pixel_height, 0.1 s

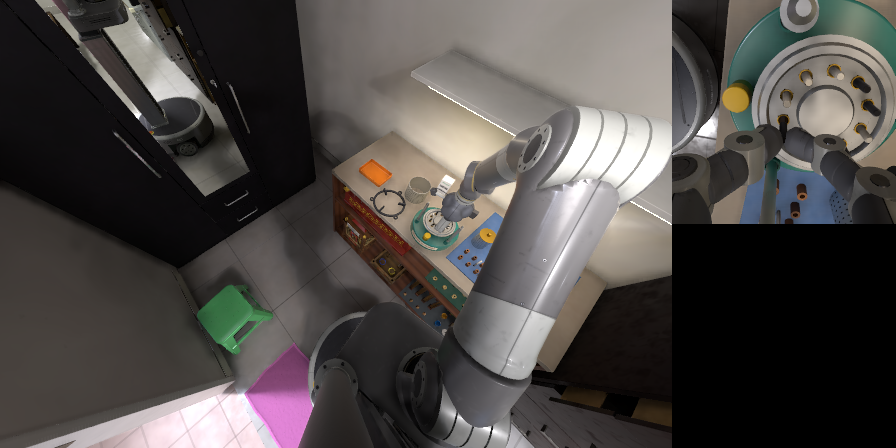R 413 779 424, 0 100 0, 65 0 76, 0, tips 0 -13 175, 30 95 177, 0 10 178, -30 95 176. Base. Camera 905, 0 88 48, 100 0 0

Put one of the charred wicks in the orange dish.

R441222132500500500499t500517491i500500500m500472485r500499500 B500500500
